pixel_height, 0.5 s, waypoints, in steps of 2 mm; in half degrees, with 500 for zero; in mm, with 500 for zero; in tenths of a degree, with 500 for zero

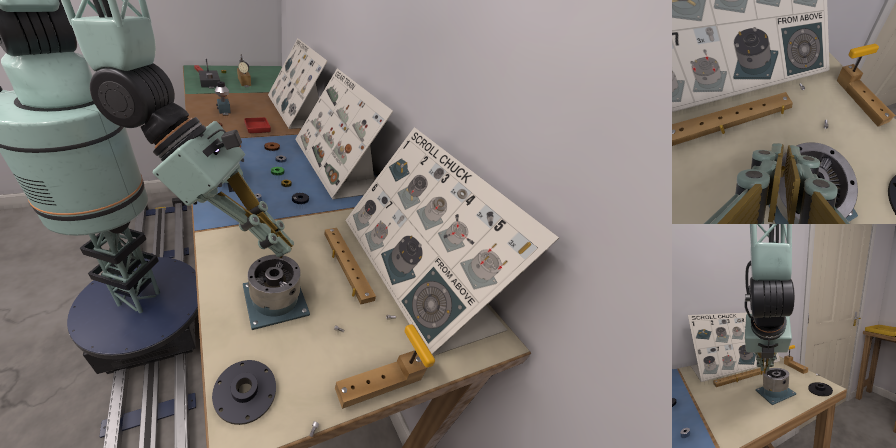R -70 435 475, 66 74 -12, -19 1 -98, 4. Base. Camera 1419, 6 62 78, 100 -9 0

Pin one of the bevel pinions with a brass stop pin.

R279245488500500500496 B500500500
